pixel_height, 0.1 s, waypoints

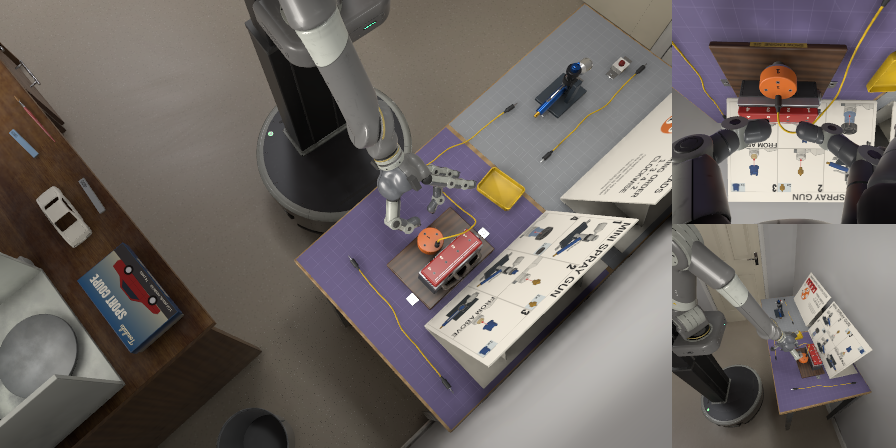R 86 1247 416, 41 79 -45, 76 -2 65, 26, tips 0 -26 158, 30 124 157, 0 24 160, -30 122 159. Base. Camera 1388, -9 95 31, 100 9 0

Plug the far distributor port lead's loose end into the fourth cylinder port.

R424208142519499515499t500499500i500500500m500500500r500504496 B500500500
